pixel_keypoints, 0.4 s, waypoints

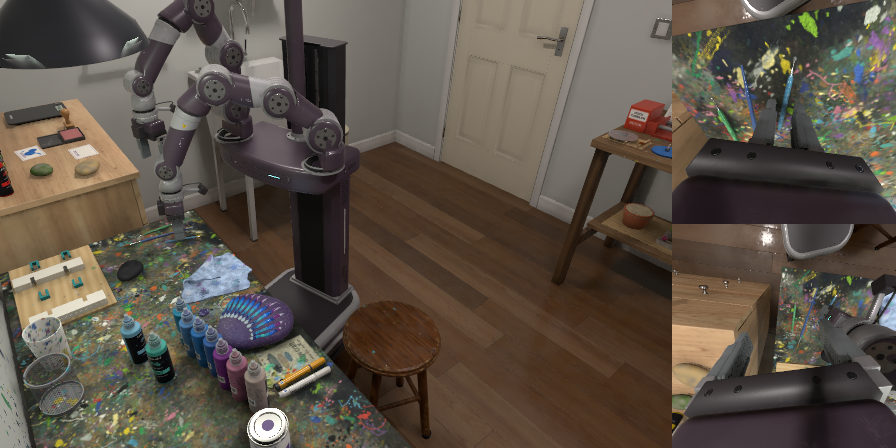R -545 -201 1393, 1 83 56, 81 32 -49, 94. L -479 28 1402, -4 84 54, 31 52 -79, 24. Base. Camera 829, 0 -83 -56

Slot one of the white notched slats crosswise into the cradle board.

R312344500 L339445449341503458340489456 B500500500
